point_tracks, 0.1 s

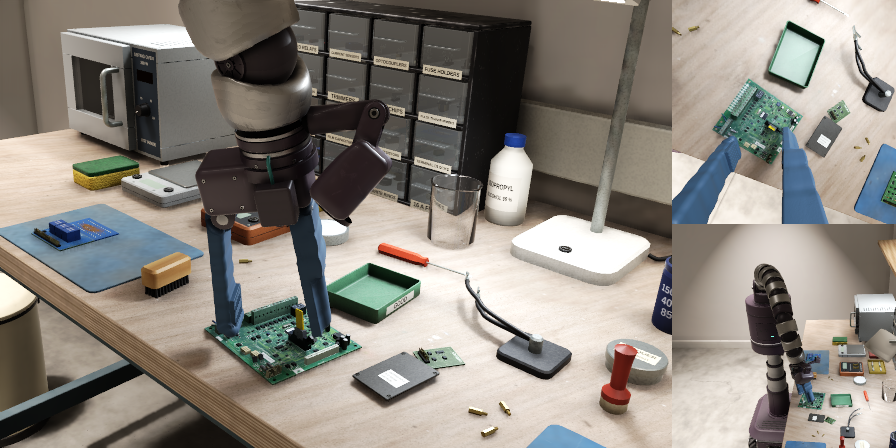R -24 93 700, 15 86 50, 98 -9 -15, 73. Camera 394, 5 -93 -37
0: (288.9, 213.0, 0.640)
1: (265.8, 319.3, 0.707)
2: (356.5, 313.2, 0.693)

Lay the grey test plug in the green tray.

0: (278.8, 207.0, 0.649)
1: (268.1, 320.7, 0.705)
2: (353.0, 304.8, 0.695)
